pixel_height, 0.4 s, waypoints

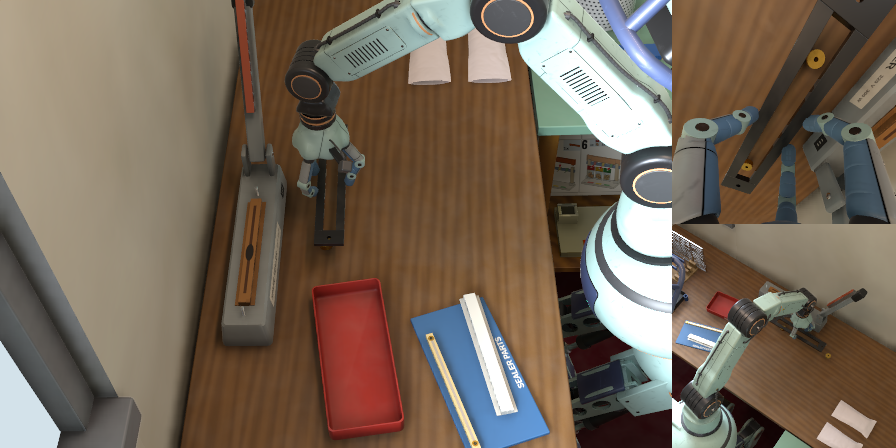R -113 1235 1107, -1 100 0, -100 -1 4, 51, tips 0 -40 147, 23 20 144, -23 20 144. Base. Camera 1317, -6 77 63, 100 8 0

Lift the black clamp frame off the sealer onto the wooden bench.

R324177075500500500485t500520495i493487497m508487496 B500500500
